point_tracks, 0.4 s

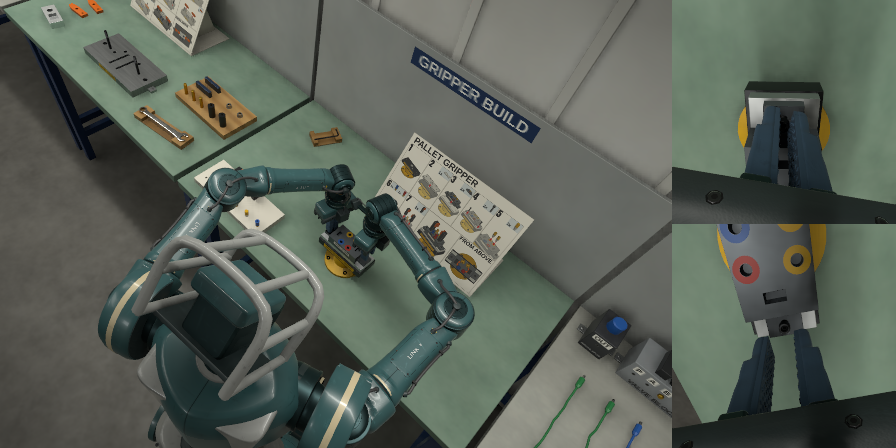R 88 80 1326, -10 56 82, 66 -58 47, 18. L -12 7 1394, -12 58 81, 83 -39 40, 9. Base. Camera 1253, 11 -56 -82
0: (374.1, 227.9, 1.228)
1: (362.5, 256.0, 1.317)
2: (371.1, 247.8, 1.335)
10: (335.8, 199.8, 1.297)
11: (335.1, 223.5, 1.400)
12: (326.9, 227.3, 1.388)
base: (0.000, 0.000, 0.000)

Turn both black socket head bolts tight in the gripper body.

0: (375.1, 230.6, 1.240)
1: (364.0, 259.4, 1.328)
2: (370.2, 249.7, 1.348)
10: (335.9, 198.9, 1.294)
11: (336.7, 221.0, 1.401)
12: (324.9, 227.9, 1.382)
